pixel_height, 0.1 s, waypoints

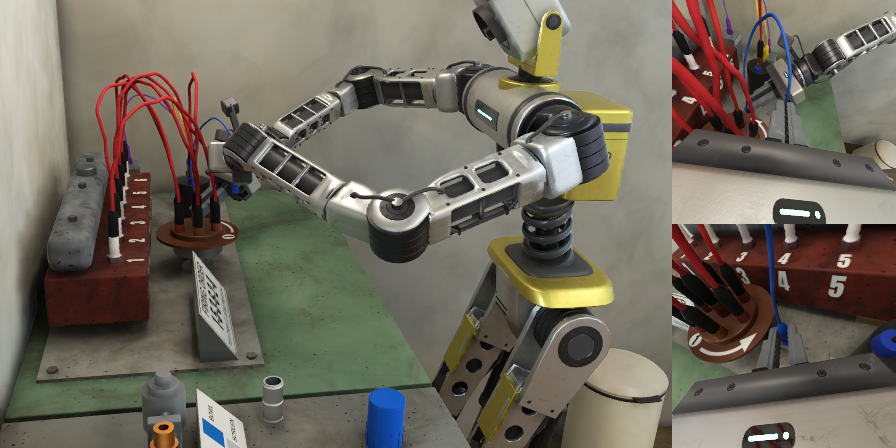R -250 523 1434, -63 52 -58, -67 1 74, 12. L -166 404 1360, -19 41 89, 98 0 21, 2. Base. Camera 608, 2 35 94, 100 -4 0

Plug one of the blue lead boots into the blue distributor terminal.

R198216070502500497488 L234165202499500499498 B500500500
